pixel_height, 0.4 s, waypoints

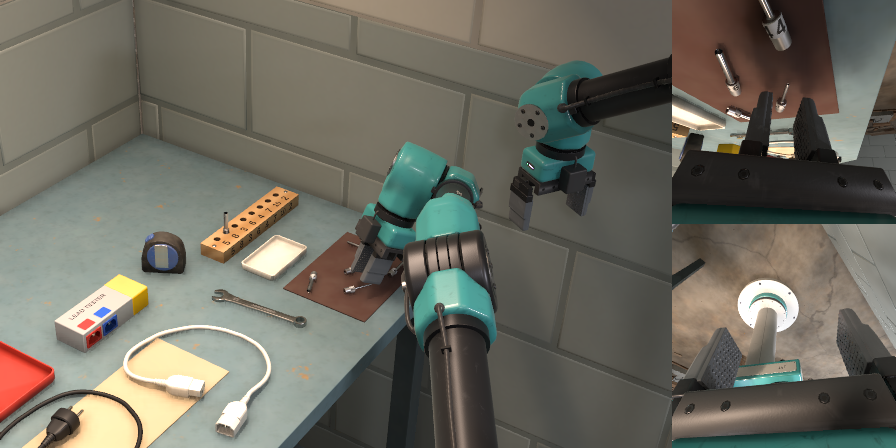R 351 807 1296, 0 100 0, 90 0 44, 94. L 97 1008 1407, -35 92 -18, 44 -1 -90, 24. Camera 1047, 2 55 84, 100 -4 0

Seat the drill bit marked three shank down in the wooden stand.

R572209249500500500500 L363279023500500503500
